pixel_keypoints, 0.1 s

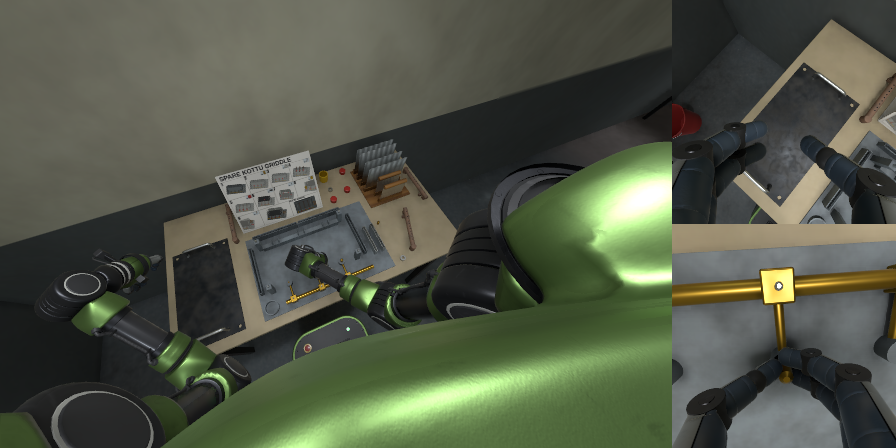R -85 207 978, -9 50 86, -91 31 -27, 1, tips 0 -10 144, 12 4 143, -12 12 146. L -556 147 657, -40 27 87, 53 -71 46, 30, tips 0 24 146, 12 -23 147, -12 -23 147. Base. Camera 1003, 0 -48 -88

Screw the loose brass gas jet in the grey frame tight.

R484559498480570497477568501t500513494i500497499m500488496 L295568500320561503302586496t500500500i500500499m500500499 B500500500
